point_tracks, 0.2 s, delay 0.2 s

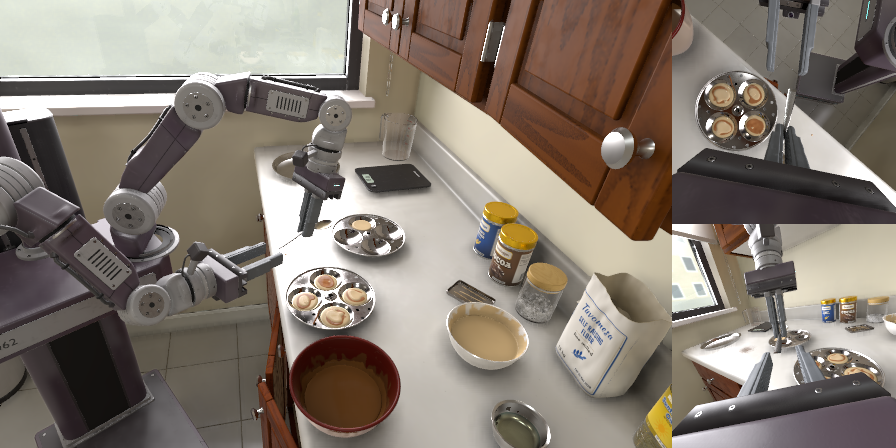R -138 62 867, 66 -26 71, 75 37 -55, 41. L -67 13 938, -25 89 38, -65 -44 61, 6. Camera 652, 5 -83 -55
0: (217.5, 273.8, 0.782)
1: (257.8, 247.4, 0.884)
2: (277.4, 259.6, 0.850)
10: (317.1, 178.2, 0.892)
11: (301.1, 226.0, 0.946)
12: (308.3, 231.4, 0.930)

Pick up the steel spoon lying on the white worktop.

0: (218.8, 271.4, 0.790)
1: (260.4, 246.0, 0.890)
2: (279.1, 259.5, 0.855)
10: (318.3, 177.8, 0.887)
11: (303.5, 227.3, 0.936)
12: (309.7, 231.1, 0.925)
